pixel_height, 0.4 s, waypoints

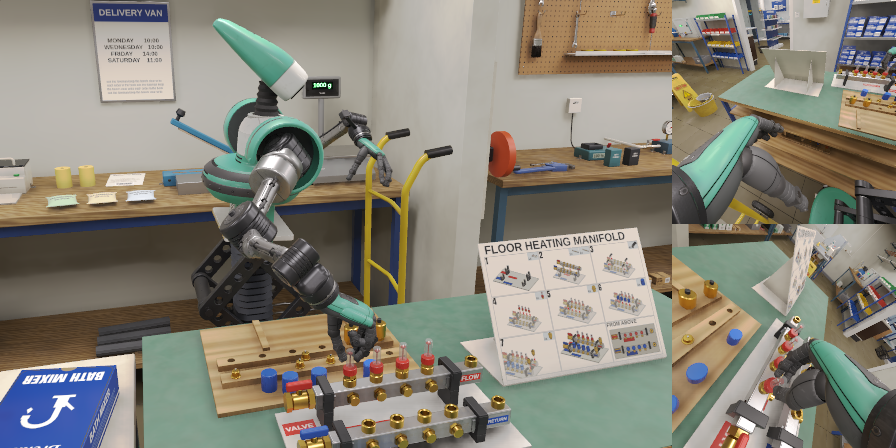R 31 575 997, 0 100 0, 95 0 32, 10, tips 15 34 125, 24 59 126, 7 58 126, -10 40 66, -22 39 59. L 97 461 1846, -25 84 -47, -86 3 52, 96, tips 15 12 123, 21 -106 124, 4 -106 125, -13 -107 122, -28 -104 102. Base. Camera 724, 0 31 95, 100 -1 0

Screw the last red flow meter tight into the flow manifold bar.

R349352149500582500490t502514495i499496498m499496498r500500498l501500498 L365178263 B500500499
